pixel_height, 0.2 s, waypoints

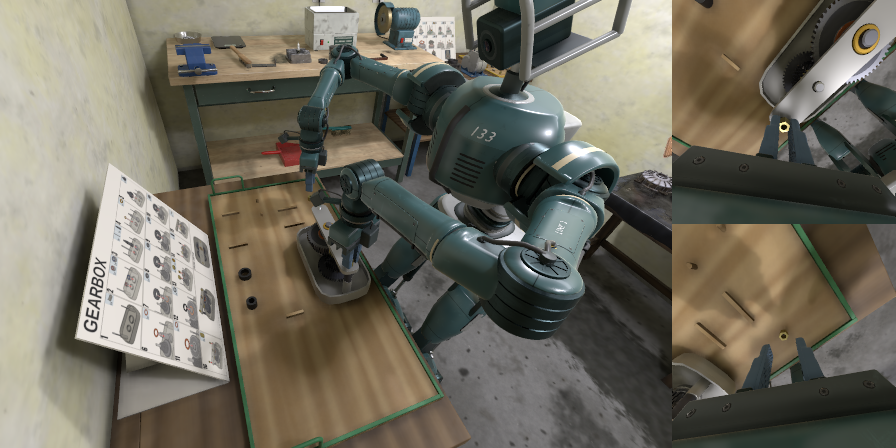R -39 600 829, -1 100 0, 11 0 99, 34. L 66 535 471, 0 100 0, 64 0 77, 13. Base. Camera 676, 4 68 73, 100 -7 0

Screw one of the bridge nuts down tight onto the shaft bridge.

R309183076500500500499 L350258141500500500487 B500500500
